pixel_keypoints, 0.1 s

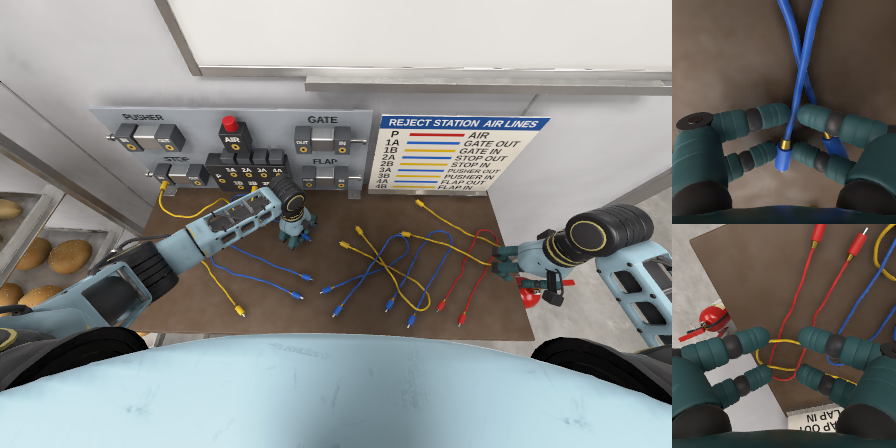R 391 113 557, 0 47 88, -95 -28 15, 20, tips 19 -18 109, 19 18 109, -19 18 109, -19 -18 109. L -110 34 758, 0 46 89, 53 -75 39, 4, tips 18 17 108, 19 -3 109, -19 -13 108, -19 14 108. Base. Head 1 62. Camera 676, 0 -47 -88

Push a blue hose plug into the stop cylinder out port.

R714544501684578500662569502t500499499i500500500m500500500r500500500 L457487507464514503462519507t500497499i500505496m500507497r500494497 B500500500
